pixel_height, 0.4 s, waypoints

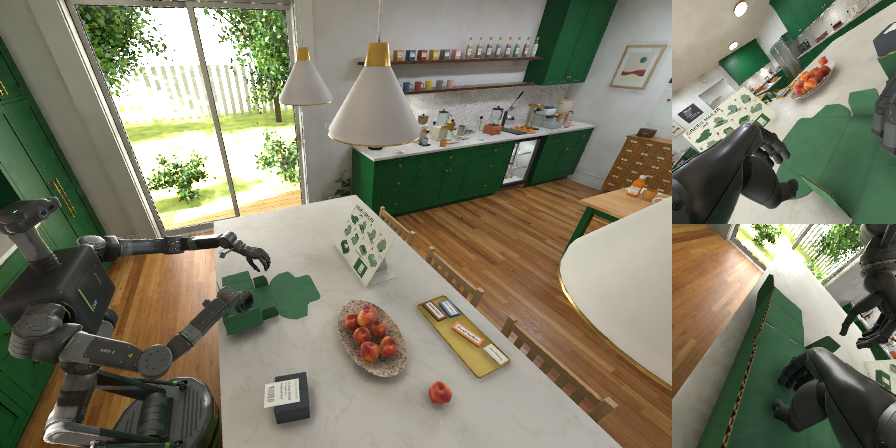R -448 1026 906, 13 99 3, -14 -1 99, 23, tips 14 30 123, 20 66 124, 4 69 125, -12 70 122, -28 72 109. L -388 934 1087, 34 94 -10, -92 35 17, 30, tips 15 -24 124, 21 -69 126, 4 -70 126, -12 -71 122, -27 -72 109. Base. Camera 1042, -1 53 85, 100 1 0

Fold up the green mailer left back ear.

R243313000497500500506t501496501i500503502m500501500r500500500l500500500 L260268110519533502501t500501500i500500500m500500500r500500500l500500500 B500500500
